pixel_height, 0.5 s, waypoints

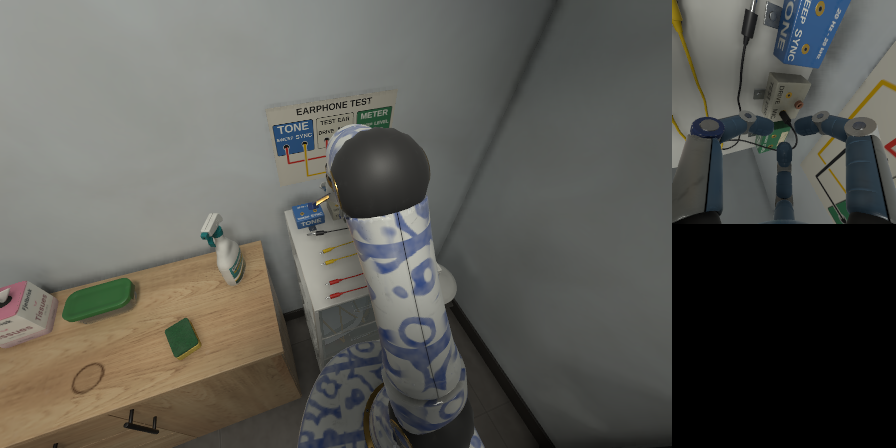R 16 575 618, 1 84 54, -4 -54 84, 26, tips 0 -21 132, 18 11 133, -18 11 133. Base. Head -9 48. Camera 693, 0 74 67, 100 0 0

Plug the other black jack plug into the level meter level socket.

R319219057467477502501t500500501i499499500m500500500 B500500500 E499500
